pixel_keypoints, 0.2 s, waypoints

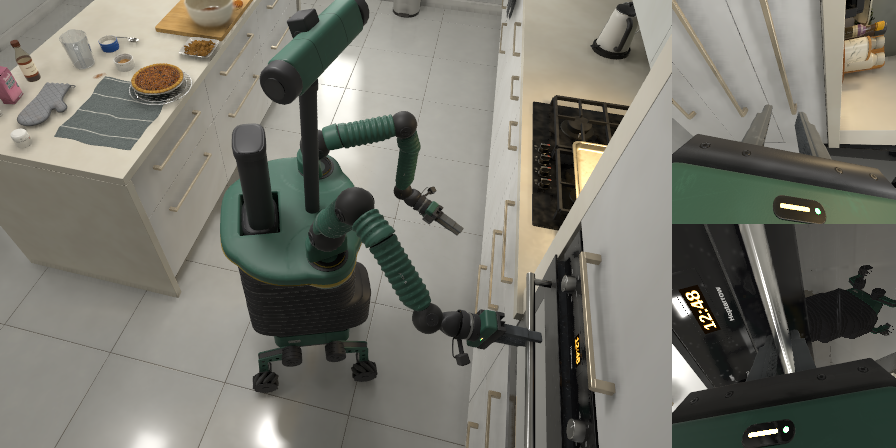R 466 275 1164, 97 22 10, -21 58 79, 22. L 469 24 1887, 80 59 -13, 0 -21 -98, 36. Base. Camera 2273, 1 -63 -77

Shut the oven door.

R649657500700668504695673490 L595480500622505500618509500 B500500500
